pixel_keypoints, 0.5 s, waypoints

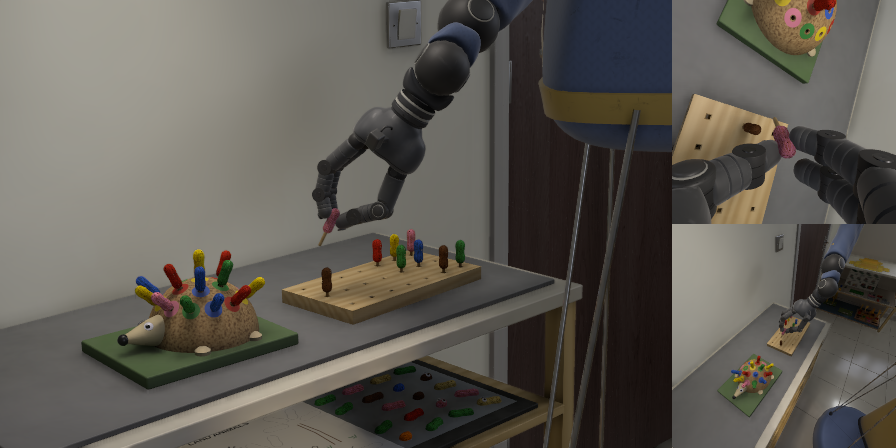R 5 -18 1665, -55 77 33, -72 -64 29, 8, tips 0 -14 176, 15 13 178, -15 20 178. Base. Camera 1357, -3 -97 -25

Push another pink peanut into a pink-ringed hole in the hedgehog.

R508443463454536458446521458t500513494i500484493m500500500 B500500500
